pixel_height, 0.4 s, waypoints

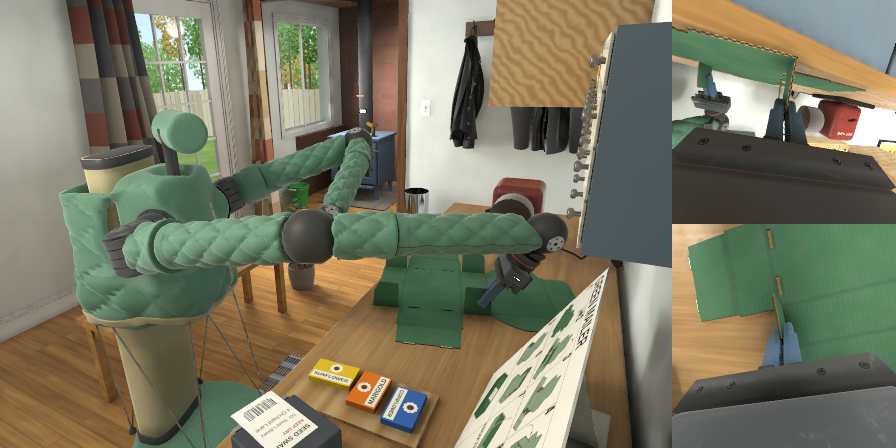R 325 530 906, -52 84 13, 24 0 97, 2. L 148 511 1183, 89 39 -22, 24 0 97, 4. Base. Camera 570, -1 34 94, 100 4 0

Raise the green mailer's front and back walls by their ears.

R483299040500499500502 L393247062502500508497 B500500500
